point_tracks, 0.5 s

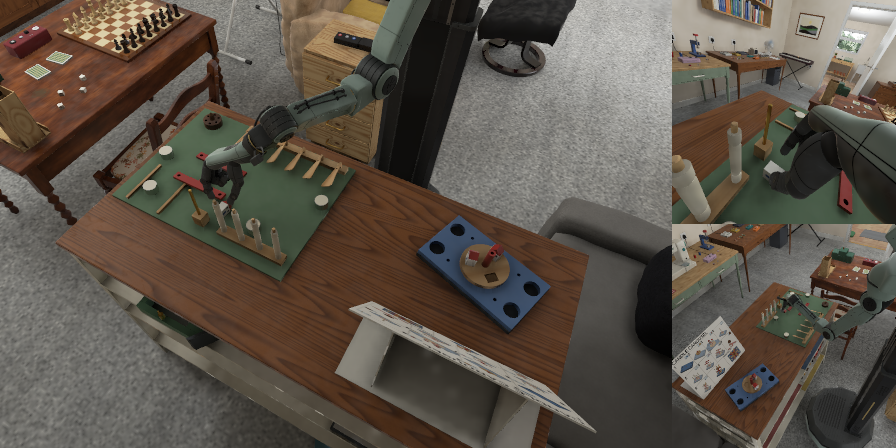R -303 -74 1133, -20 81 54, -96 -28 7, 19, tips 19 30 149, 20 82 150, 8 53 89, -13 48 80. Base. Camera 1851, 2 -57 -82
0: (222.7, 153.9, 1.068)
1: (226.8, 197.0, 1.132)
2: (213.1, 192.9, 1.135)
3: (0.019, 0.030, 0.149)
4: (0.020, 0.082, 0.150)
5: (0.008, 0.053, 0.089)
6: (-0.013, 0.048, 0.080)
base: (0.000, 0.000, 0.000)

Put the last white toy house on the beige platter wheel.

0: (227.4, 157.2, 1.086)
1: (225.9, 201.3, 1.138)
2: (214.5, 195.2, 1.148)
3: (0.019, 0.029, 0.149)
5: (0.007, 0.052, 0.089)
